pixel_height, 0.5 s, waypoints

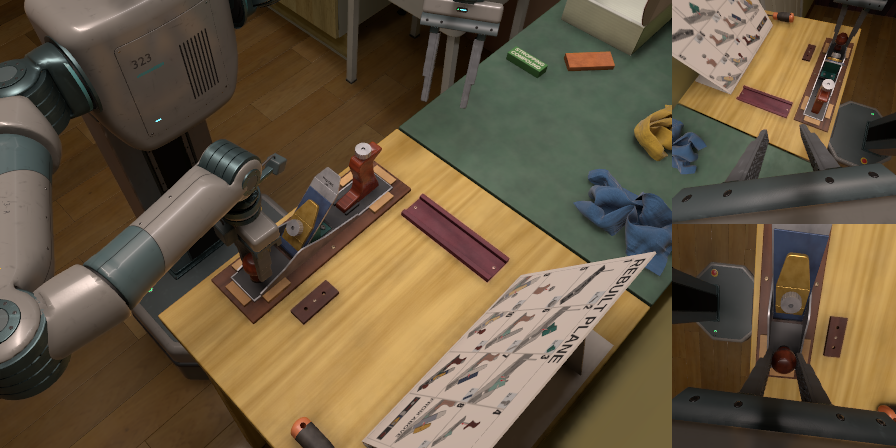R -164 901 518, 0 100 0, 67 0 -75, 40. L 175 767 779, -14 86 -48, -96 0 27, 58. Base. Camera 959, -2 83 55, 100 3 0

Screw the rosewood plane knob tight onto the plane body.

R254263058499639499461 L444096193 B500500500
